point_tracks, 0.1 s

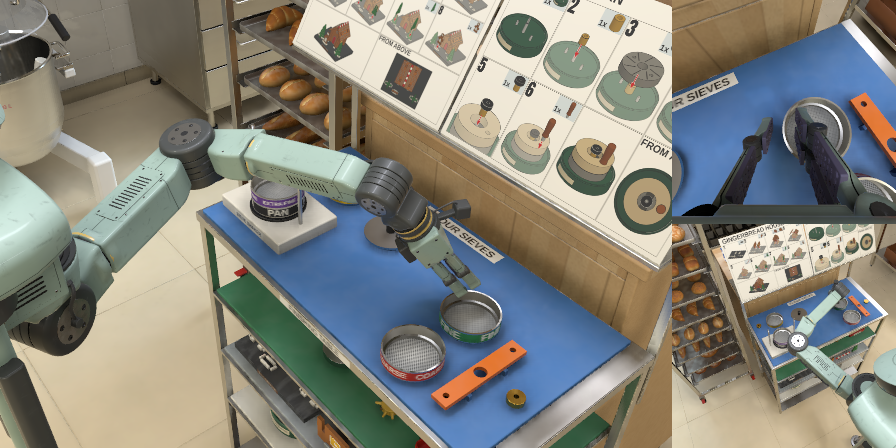R 209 87 1304, 56 57 60, 18 62 -76, 28. Camera 962, 0 -78 -63
0: (424.5, 234.5, 1.232)
1: (455.4, 265.3, 1.322)
2: (464.1, 284.5, 1.285)

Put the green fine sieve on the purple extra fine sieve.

0: (426.7, 243.2, 1.243)
1: (457.4, 273.1, 1.333)
2: (466.0, 292.3, 1.297)
